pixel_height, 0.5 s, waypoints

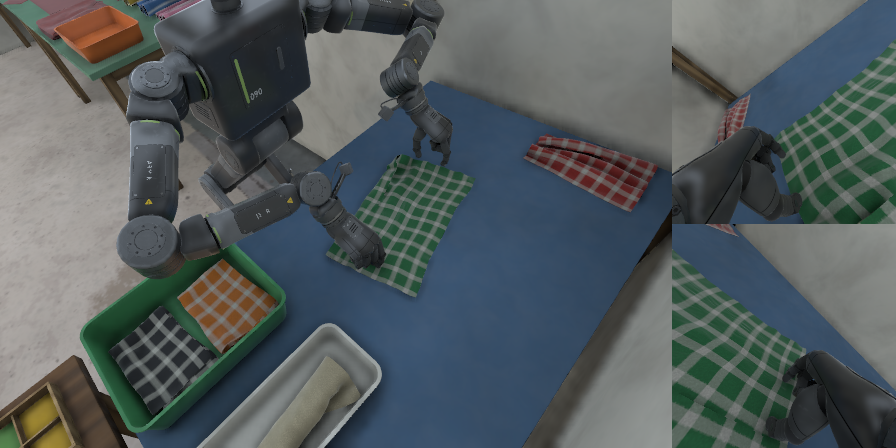R -19 725 462, 0 100 0, 83 0 -55, 35, tips 15 12 124, 15 81 126, 7 44 74, -10 40 66, -21 39 59. L 170 689 734, 0 100 0, -83 0 56, 35, tips 15 -12 124, 15 -81 126, 7 -43 74, -10 -41 66, -21 -39 59. Base. Camera 740, -9 79 61, 99 12 0

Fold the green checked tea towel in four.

R364257013500500500499t500500500i500500500m500500500r500500500l500500500 L421164023499498499499t499500500m500500500r500500500l500500500 B500500500
